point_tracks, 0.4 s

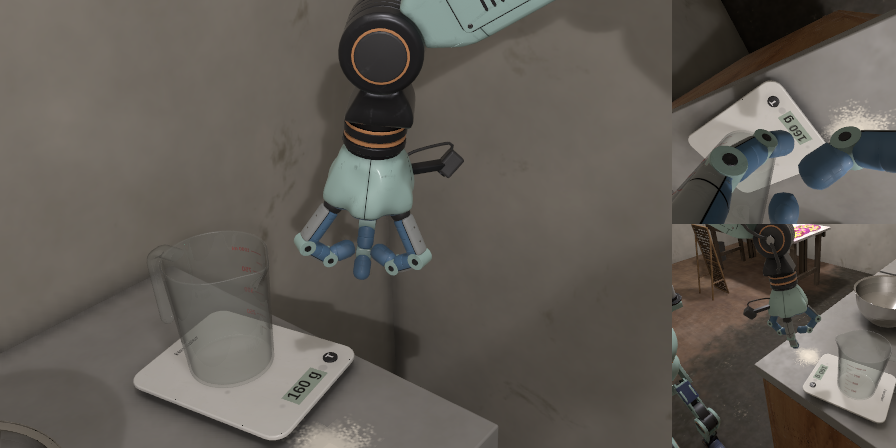R 27 47 771, -6 82 57, -13 56 -82, 10, tips 0 0 146, 17 10 108, -17 10 109. Camera 545, -8 -89 -45
0: (370.2, 170.4, 0.702)
1: (362.2, 259.0, 0.783)
2: (359.3, 276.1, 0.758)
3: (0.000, 0.000, 0.146)
4: (0.017, 0.010, 0.108)
5: (-0.017, 0.010, 0.109)

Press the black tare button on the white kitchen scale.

0: (353.0, 221.7, 0.743)
1: (333.1, 296.8, 0.826)
2: (337.0, 315.4, 0.802)
4: (0.017, 0.010, 0.109)
5: (-0.017, 0.010, 0.108)
